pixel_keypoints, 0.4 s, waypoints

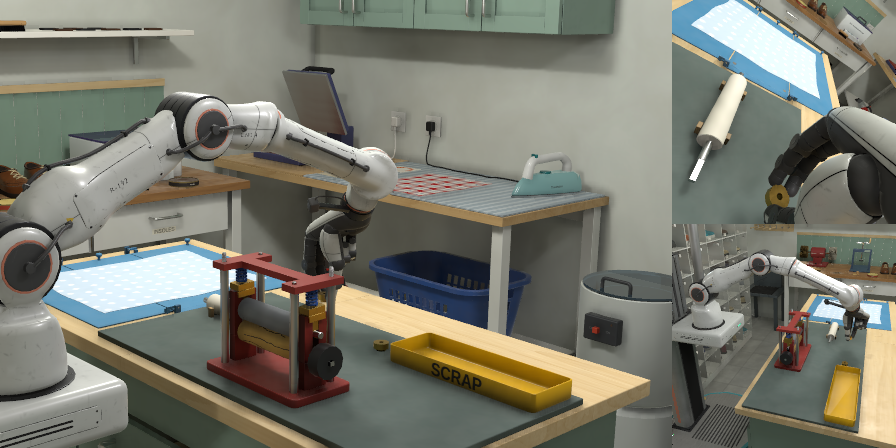R -21 133 2062, -2 98 21, -46 -20 86, 19, tips 21 47 176, 33 88 178, 9 87 177, -14 61 80, -31 59 72. Base. Camera 660, 1 -98 -21

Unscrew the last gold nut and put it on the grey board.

R489552506491641509486636503t502513497i499492498m500495498r500500500l501500500
